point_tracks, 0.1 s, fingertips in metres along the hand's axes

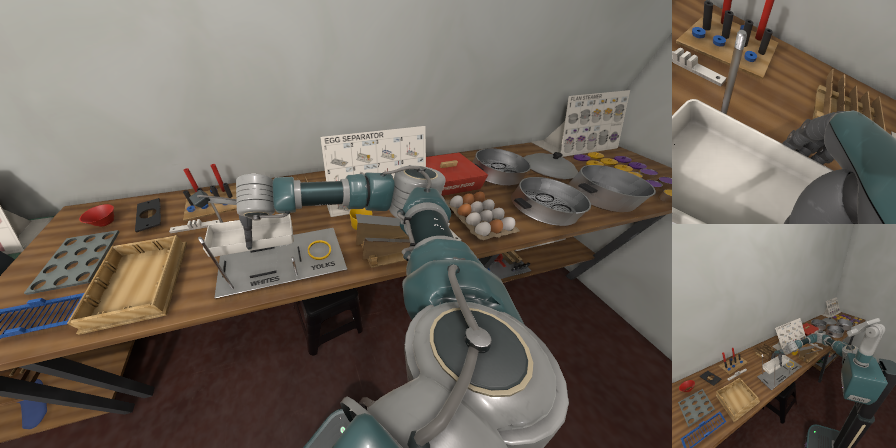R -241 16 627, -24 72 65, -24 -69 68, 90, tips 15 -10 124, 21 95 126, 4 95 126, -13 95 122, -28 107 100. Base. Head -44 45. Camera 621, 0 -70 -71
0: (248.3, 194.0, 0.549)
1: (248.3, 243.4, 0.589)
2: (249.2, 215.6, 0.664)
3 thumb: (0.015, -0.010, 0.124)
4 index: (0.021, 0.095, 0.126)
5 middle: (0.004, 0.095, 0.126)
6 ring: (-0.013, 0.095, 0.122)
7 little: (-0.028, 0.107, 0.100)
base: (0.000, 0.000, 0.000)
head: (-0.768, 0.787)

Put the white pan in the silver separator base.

0: (253.2, 208.3, 0.583)
1: (252.9, 251.8, 0.629)
2: (253.2, 228.1, 0.693)
3 thumb: (0.014, 0.015, 0.128)
4 index: (0.021, 0.079, 0.127)
5 middle: (0.004, 0.087, 0.125)
6 ring: (-0.013, 0.092, 0.122)
head: (-0.766, 0.786)
